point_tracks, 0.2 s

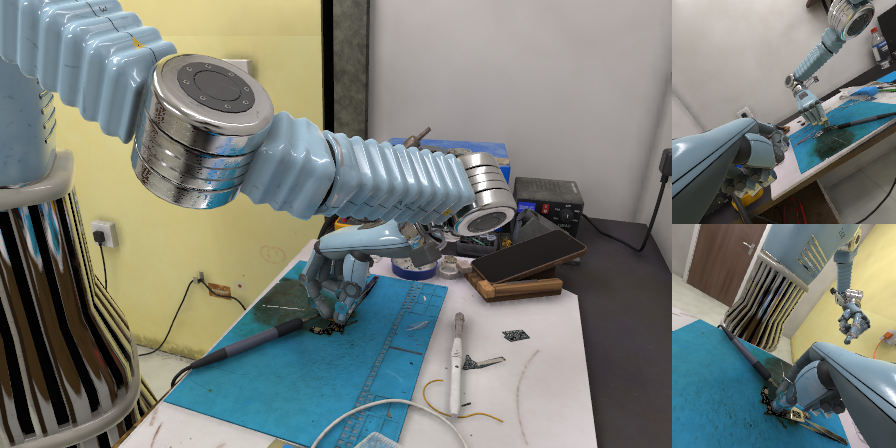R -6 112 644, -6 95 31, -84 -22 50, 0, tips 17 75 127, 18 96 127, 7 70 75, -9 63 64, -21 61 56. L -165 -57 824, 10 98 17, -91 3 41, 0, tips 34 -119 85, 32 -167 127, 6 -62 69, -9 -58 63, -21 -57 57. Camera 378, -1 -92 -39
0: (336.1, 221.3, 0.606)
1: (337.0, 310.2, 0.639)
2: (324.4, 305.5, 0.649)
3: (0.017, 0.075, 0.127)
4: (0.018, 0.096, 0.127)
5: (0.007, 0.070, 0.075)
6: (-0.009, 0.063, 0.064)
7: (-0.021, 0.061, 0.056)
10: (227.0, 116.5, 0.804)
11: (232.2, 189.3, 0.828)
12: (242.0, 188.6, 0.820)
13: (0.034, -0.119, 0.085)
14: (0.032, -0.167, 0.127)
15: (0.006, -0.062, 0.069)
16: (-0.009, -0.058, 0.063)
17: (-0.021, -0.057, 0.057)

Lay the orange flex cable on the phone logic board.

0: (335.8, 224.8, 0.609)
1: (337.3, 313.3, 0.642)
2: (324.6, 308.7, 0.652)
3: (0.016, 0.077, 0.126)
4: (0.018, 0.094, 0.126)
5: (0.008, 0.069, 0.074)
6: (-0.010, 0.063, 0.063)
7: (-0.020, 0.061, 0.056)
10: (226.9, 116.6, 0.804)
11: (232.1, 189.3, 0.828)
12: (241.9, 188.7, 0.820)
16: (-0.010, -0.059, 0.062)
